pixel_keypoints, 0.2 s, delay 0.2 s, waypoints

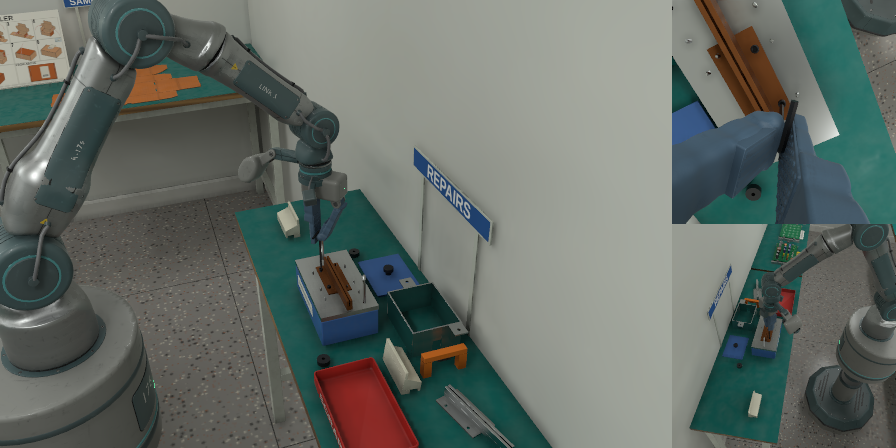R -36 25 1332, 2 85 52, -90 -21 37, 3. Base. Camera 898, -3 -85 -53

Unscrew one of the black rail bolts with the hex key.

R479440499483519498481513502 B500500500
